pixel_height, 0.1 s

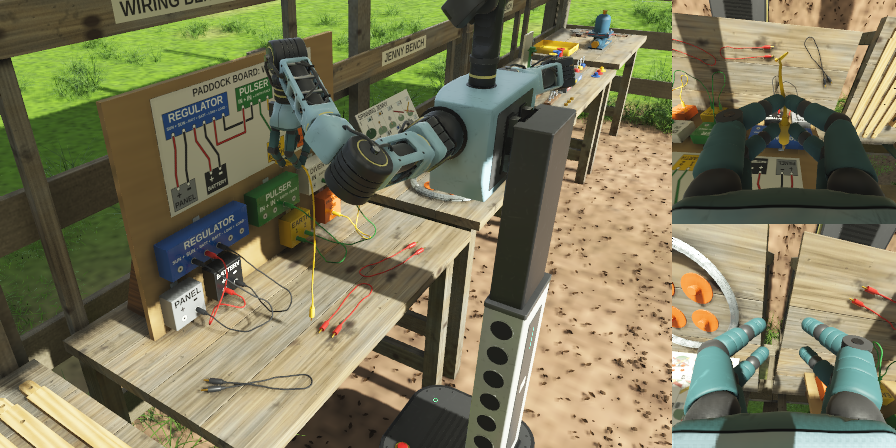R 352 756 1774, -7 100 2, -41 -1 -91, 36, tips 19 -26 131, 19 26 131, -19 26 131, -19 -26 131. L -102 483 1130, 0 100 0, -50 0 -86, 0, tips 18 8 129, 19 -7 129, -19 -11 131, -19 12 130. Base. Camera 992, -1 49 87, 100 2 0

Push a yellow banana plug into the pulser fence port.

R444157237500500500499t500500500i500500500m500500500r500500500 L291160509500500500500t500485492i500523486m500528484r500472484 B501467500
